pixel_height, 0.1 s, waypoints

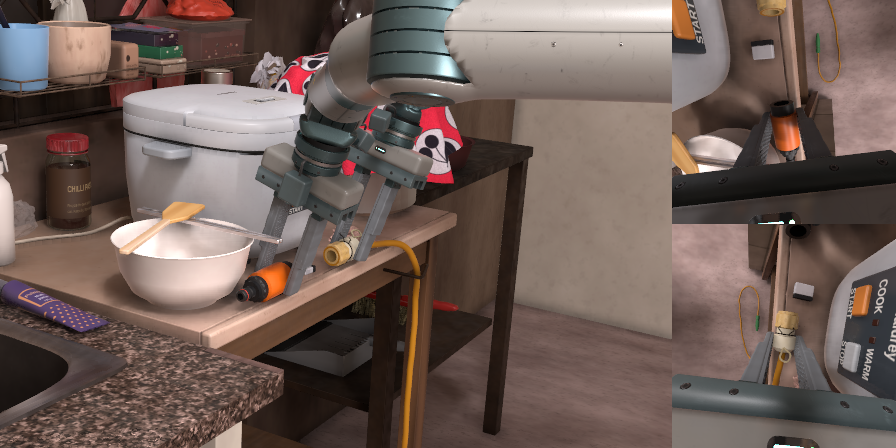R 42 434 1404, -31 95 -8, -81 -22 55, 32. L -55 432 1250, -26 95 16, 83 30 -47, 38. Camera 457, 1 27 96, 100 -5 0

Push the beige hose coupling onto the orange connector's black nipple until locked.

R359218063501500500468 L286261040515447479490
